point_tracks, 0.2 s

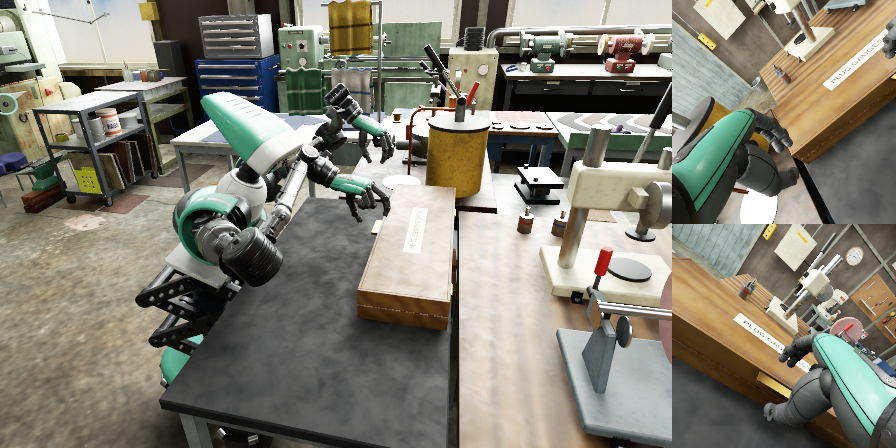R 95 -26 1114, 40 86 32, 88 -25 -41, 60, tips 15 9 125, 23 84 126, 6 85 125, -10 40 66, -21 39 60. L 124 -200 1301, 16 89 43, -91 -3 41, 28, tips 15 -25 124, 24 -68 126, 6 -68 125, -10 -40 66, -21 -39 59. Base. Camera 606, -3 -88 -47
0: (353.4, 172.1, 1.076)
1: (357.2, 217.0, 1.131)
2: (385.0, 209.0, 1.098)
3: (0.015, 0.009, 0.125)
4: (0.023, 0.084, 0.126)
5: (0.006, 0.085, 0.125)
6: (-0.010, 0.040, 0.066)
7: (-0.021, 0.039, 0.060)
10: (370.2, 119.2, 1.249)
11: (367.8, 158.2, 1.310)
12: (382.7, 157.7, 1.291)
13: (0.015, -0.025, 0.124)
14: (0.024, -0.068, 0.126)
15: (0.006, -0.068, 0.125)
16: (-0.010, -0.040, 0.066)
17: (-0.021, -0.039, 0.059)
base: (0.000, 0.000, 0.000)

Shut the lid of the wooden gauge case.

0: (353.1, 164.6, 1.063)
1: (353.3, 210.1, 1.121)
2: (382.2, 203.5, 1.093)
10: (370.3, 119.2, 1.249)
11: (367.8, 158.2, 1.311)
12: (382.9, 157.7, 1.291)
